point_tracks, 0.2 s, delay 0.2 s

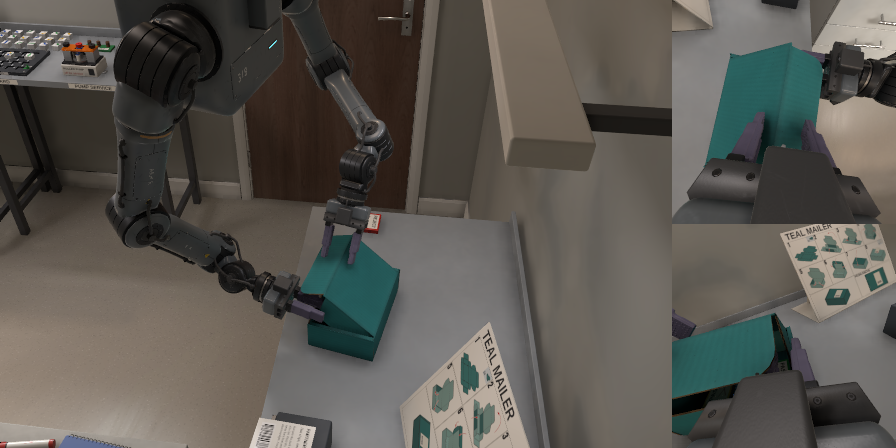R -33 192 1416, 92 35 -17, -36 65 -67, 22. L 6 71 1467, -21 96 15, -95 -24 20, 54. Base. Camera 1169, 0 -77 -64
0: (271.2, 289.7, 1.436)
1: (323.8, 302.5, 1.430)
2: (316.6, 316.4, 1.402)
10: (348.7, 203.4, 1.449)
11: (322.2, 250.0, 1.475)
12: (352.8, 258.1, 1.460)
base: (0.000, 0.000, 0.000)

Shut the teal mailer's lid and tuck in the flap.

0: (248.3, 292.2, 1.402)
1: (299.2, 312.4, 1.404)
2: (295.9, 319.1, 1.390)
10: (348.6, 203.5, 1.449)
11: (322.1, 250.0, 1.475)
12: (352.6, 258.1, 1.460)
